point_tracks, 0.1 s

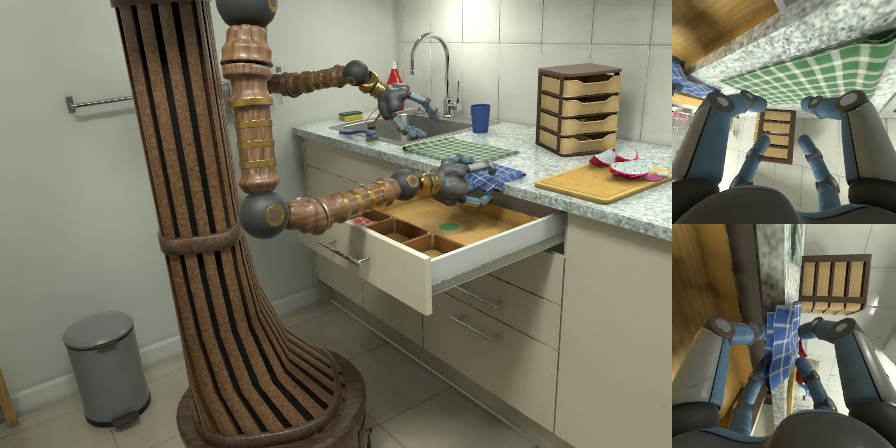R 414 -126 1650, 84 -9 53, 42 -49 -76, 60, tips 0 -41 178, 39 0 178, 0 39 178, -39 0 178. L 295 -326 1899, 82 55 16, -41 37 83, 72, tips 0 46 179, 46 0 179, 0 -46 179, -46 0 179. Base. Camera 1413, -8 -93 -35
0: (449.4, 180.9, 1.586)
1: (472.2, 186.3, 1.680)
2: (489.5, 170.8, 1.619)
3: (0.000, -0.041, 0.178)
4: (0.039, 0.000, 0.178)
5: (0.000, 0.039, 0.178)
6: (-0.039, 0.000, 0.178)
10: (395.8, 101.9, 1.880)
11: (417.8, 130.4, 1.937)
12: (433.0, 115.9, 1.861)
13: (0.000, 0.046, 0.179)
14: (0.046, 0.000, 0.179)
15: (0.000, -0.046, 0.179)
16: (-0.046, 0.000, 0.179)
base: (0.000, 0.000, 0.000)

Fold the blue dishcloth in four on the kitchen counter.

0: (449.3, 180.3, 1.585)
1: (472.4, 185.6, 1.678)
2: (489.2, 170.4, 1.619)
3: (0.000, -0.039, 0.179)
4: (0.038, 0.000, 0.179)
5: (0.000, 0.037, 0.179)
6: (-0.037, 0.000, 0.179)
10: (395.8, 101.9, 1.880)
11: (417.8, 130.4, 1.937)
12: (433.0, 116.0, 1.860)
14: (0.045, 0.000, 0.179)
